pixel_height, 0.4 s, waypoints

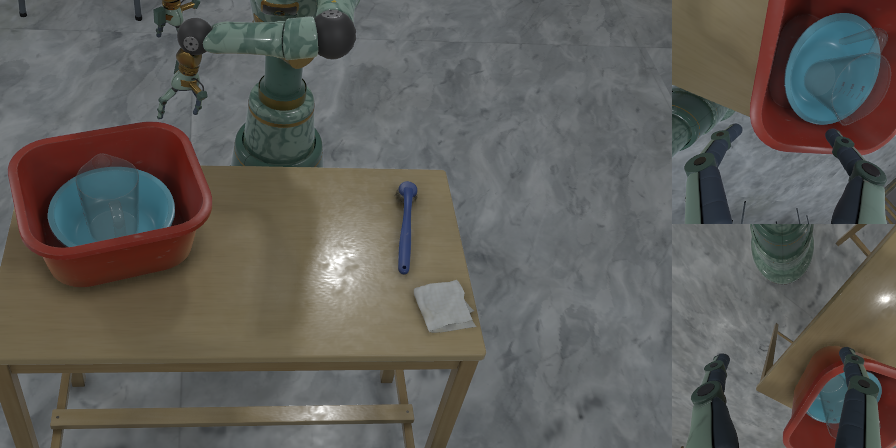R -232 1148 1543, 0 100 0, 70 0 -71, 83, tips 0 -50 96, 0 49 97. L -197 1155 1337, -20 97 -12, -81 -23 -54, 66, tips 0 39 96, 0 -38 97. Camera 1399, 7 73 68, 100 -10 0

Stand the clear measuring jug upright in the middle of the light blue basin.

R172044252 L182109246500500500501t500500500i500499500
